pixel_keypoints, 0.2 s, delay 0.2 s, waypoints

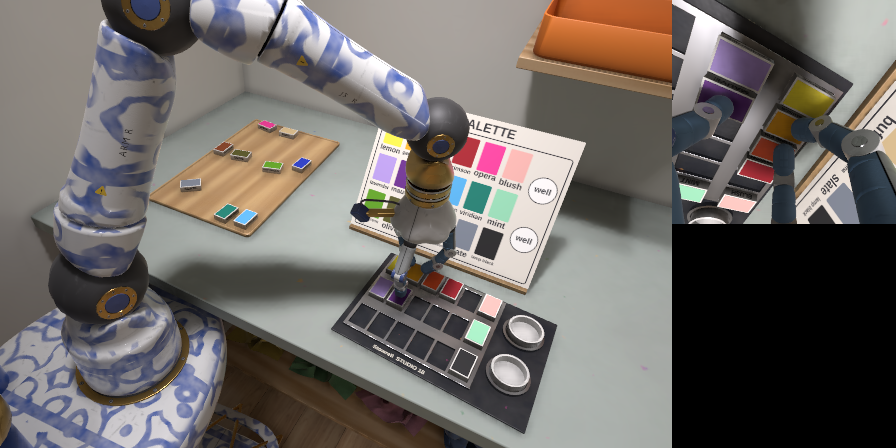R 127 66 709, 3 71 70, 54 -60 59, 39, tips 0 -52 147, 13 8 146, -13 8 146. Base. Camera 540, 4 -77 -64

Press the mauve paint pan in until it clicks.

R586487514568589509585550513t500500500i500500500m500500500 B500500500
